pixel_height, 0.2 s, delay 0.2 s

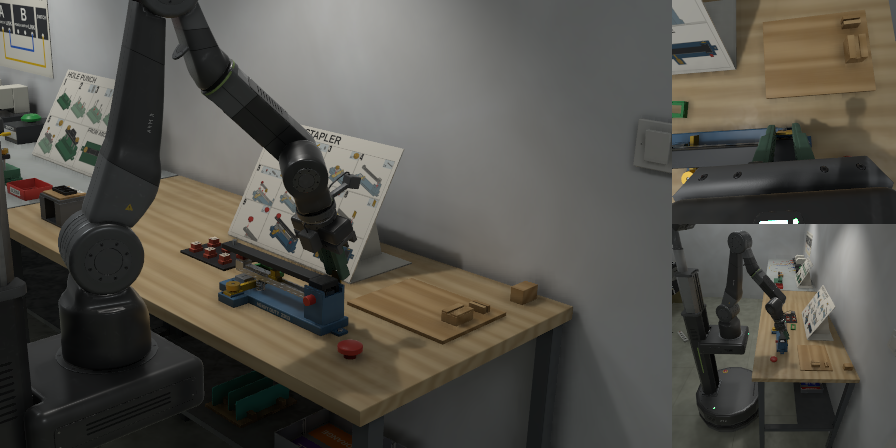R 11 563 1488, 27 91 32, 71 4 -70, 23. Base. Camera 668, 1 30 95, 100 -2 0

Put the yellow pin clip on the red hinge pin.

R338270103506500507490 B500500500
